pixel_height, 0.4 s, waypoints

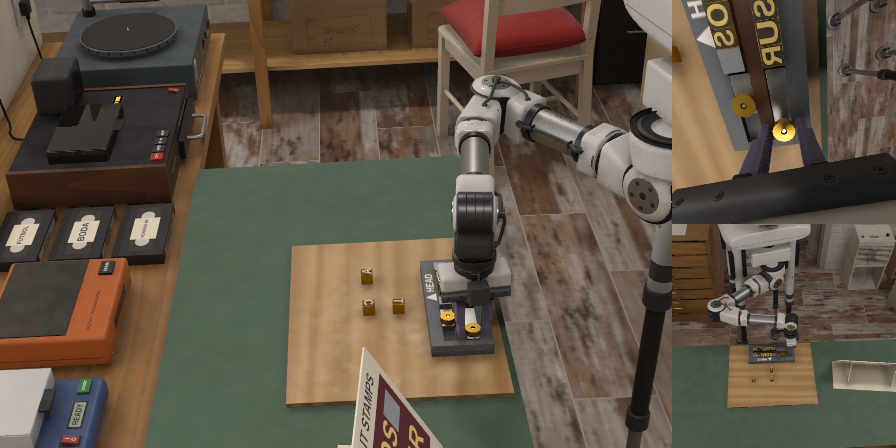R 167 1104 1358, 0 100 0, 99 0 10, 29. Base. Camera 1150, -3 55 84, 100 5 0

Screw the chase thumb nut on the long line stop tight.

R472326046500400500500 B500500500
